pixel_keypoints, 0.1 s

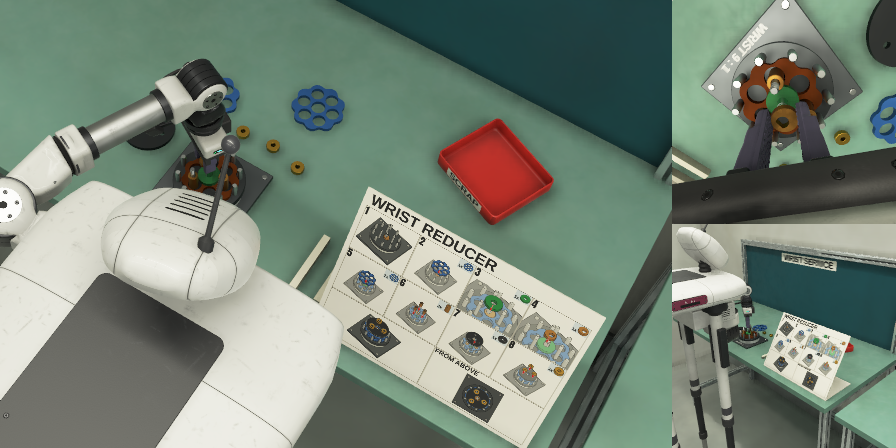R -230 -114 1962, -8 47 88, -49 -79 38, 25. Base. Camera 1791, 7 -47 -88

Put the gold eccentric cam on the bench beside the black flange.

R367338494372402497367389492 B500500500
